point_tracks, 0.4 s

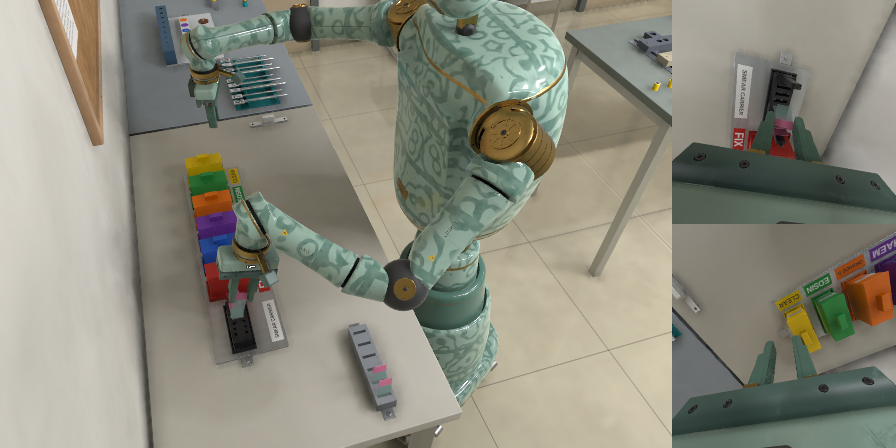R -317 -271 1475, 0 70 71, 4 71 -70, 24. L -191 144 1150, -23 75 62, -93 3 -37, 25. Base. Camera 1039, 0 -70 -71
0: (205.3, 77.5, 1.390)
1: (213.8, 113.6, 1.491)
2: (211.8, 123.5, 1.460)
10: (248.4, 251.5, 1.075)
11: (229.2, 294.9, 1.141)
12: (251.5, 293.2, 1.158)
base: (0.000, 0.000, 0.000)

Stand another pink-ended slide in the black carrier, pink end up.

0: (205.4, 77.6, 1.390)
1: (213.8, 113.6, 1.491)
2: (211.9, 123.5, 1.460)
10: (249.7, 253.7, 1.078)
11: (230.7, 296.7, 1.144)
12: (251.3, 295.3, 1.160)
